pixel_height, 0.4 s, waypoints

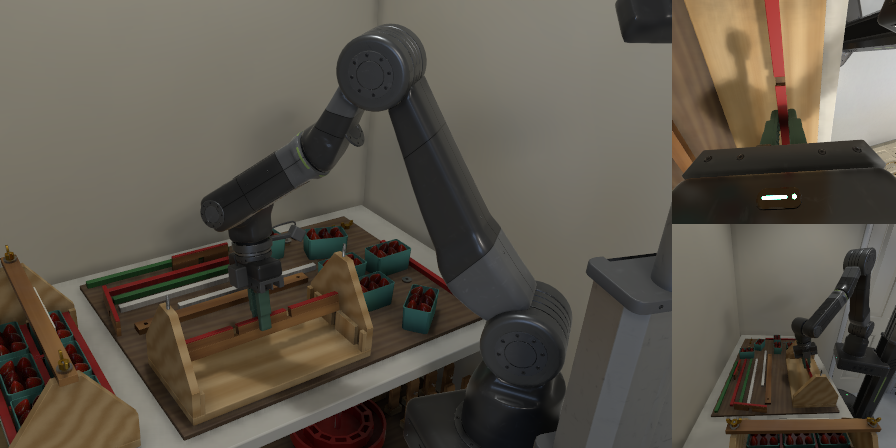R -93 738 1066, 14 97 -20, 56 -24 -79, 12. Base. Camera 834, 2 45 89, 100 -5 0

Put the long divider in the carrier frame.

R261323089514500510495 B500500500
